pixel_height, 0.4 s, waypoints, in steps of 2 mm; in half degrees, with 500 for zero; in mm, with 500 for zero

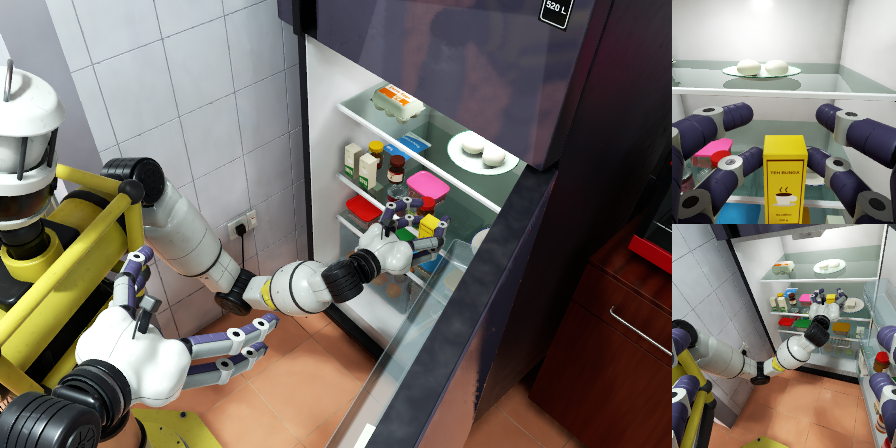R -219 790 599, 30 41 86, 88 22 -41, 202, tips 29 -117 235, 29 116 235, -29 116 235, -29 -116 235. L 258 1198 1195, 72 6 69, 70 0 -72, 68, tips 29 47 235, 29 -47 234, -29 -34 239, -29 36 240. Camera 2120, 0 71 70, 100 0 0

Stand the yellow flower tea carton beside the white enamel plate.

R198303665500500500500 L432221426499495501501i500500500m500510498r500491498
